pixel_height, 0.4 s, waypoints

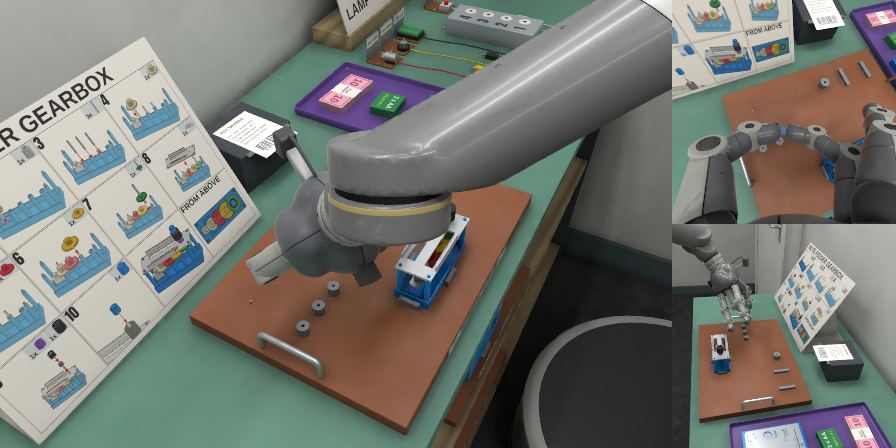R -58 495 472, -30 79 54, 83 -6 56, 5, tips 0 -16 158, 30 108 170, 0 13 160, -30 113 167. Camera 624, -3 70 71, 100 5 0

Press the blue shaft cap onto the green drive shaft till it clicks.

R370206152499471501495t500504498i500495503m500494497r500494504
